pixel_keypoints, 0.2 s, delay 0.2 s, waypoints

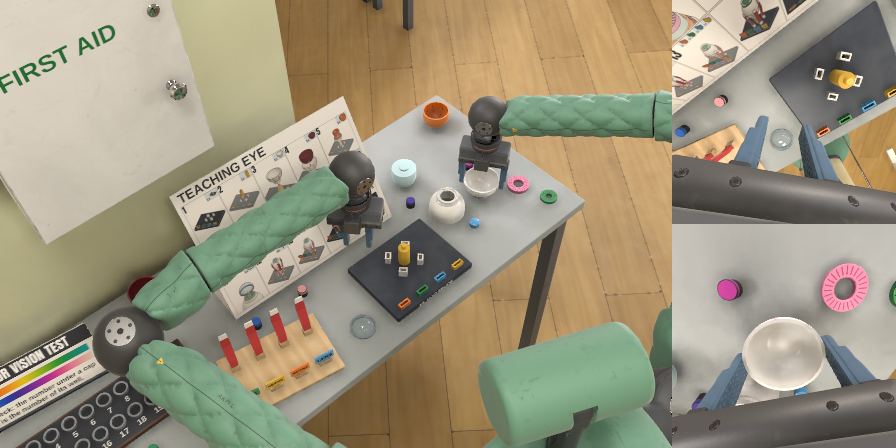R 350 -106 1798, 8 62 78, 95 19 -25, 84. L 46 33 1573, 8 61 79, 98 9 -17, 37. Base. Camera 1418, -8 -62 -78

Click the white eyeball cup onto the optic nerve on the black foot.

R644361471621411472661421473 L462504487482552492457562483 B500499500
